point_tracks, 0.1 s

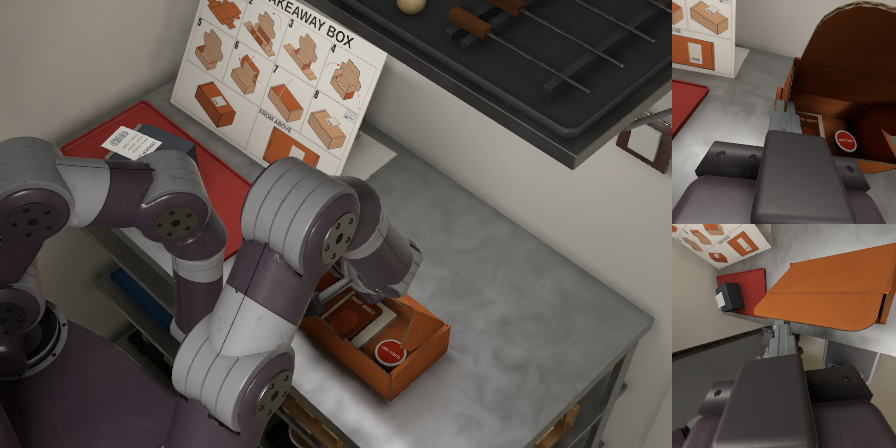R 6 57 1381, -25 4 97, 69 71 15, 0. L -41 74 1541, 67 -32 67, 72 51 -47, 2. Base. Camera 1311, 0 -66 -75
0: (363.5, 264.3, 1.265)
1: (334.2, 259.5, 1.379)
2: (344.2, 269.7, 1.382)
10: (252.4, 300.0, 1.460)
11: (313.7, 274.9, 1.535)
12: (303.7, 267.4, 1.546)
base: (0.000, 0.000, 0.000)

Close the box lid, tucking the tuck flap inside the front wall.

0: (364.1, 263.0, 1.269)
1: (334.3, 258.2, 1.383)
2: (344.1, 268.4, 1.386)
10: (252.3, 300.4, 1.460)
11: (313.5, 274.8, 1.536)
12: (304.1, 267.8, 1.545)
